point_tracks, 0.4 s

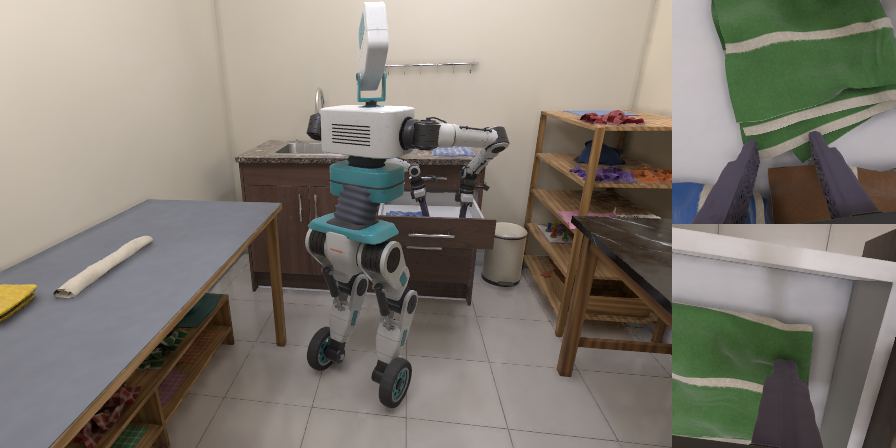R 588 11 1895, -4 93 36, -17 35 -92, 0. L 457 -24 2016, 31 91 27, -24 34 -91, 50. Base. Camera 1351, -2 -94 -35
0: (463.8, 201.0, 1.852)
1: (459.5, 224.5, 1.904)
2: (460.0, 226.0, 1.886)
10: (420.3, 195.9, 1.984)
11: (426.1, 220.6, 1.984)
12: (426.5, 215.9, 2.048)
base: (0.000, 0.000, 0.000)

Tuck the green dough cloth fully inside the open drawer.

0: (463.4, 205.7, 1.860)
1: (459.1, 229.0, 1.912)
2: (459.7, 230.5, 1.894)
10: (420.2, 199.1, 1.990)
11: (426.0, 223.6, 1.990)
12: (426.3, 218.9, 2.054)
